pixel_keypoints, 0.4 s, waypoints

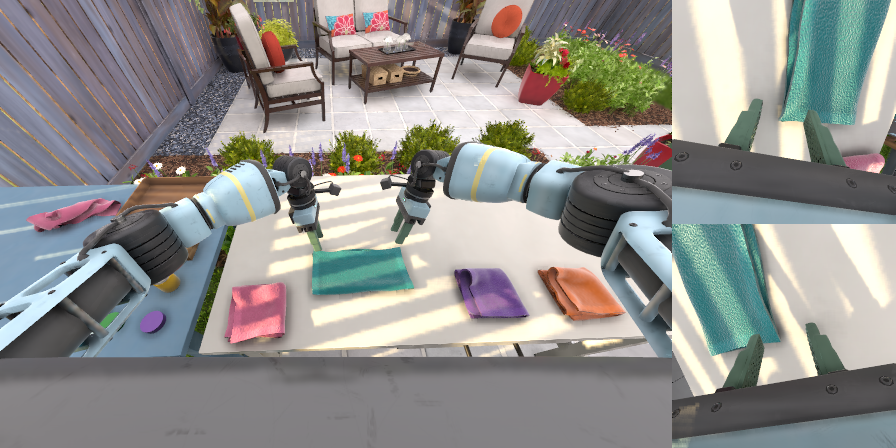R 177 27 658, -24 80 55, -1 -56 83, 48. L -50 46 641, 24 80 55, -1 57 -82, 48. Base. Head 0 52. Camera 1360, 0 -62 -78

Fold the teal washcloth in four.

R585453412567519447561492441 L465464411479527453481504436 B500500500 E501500
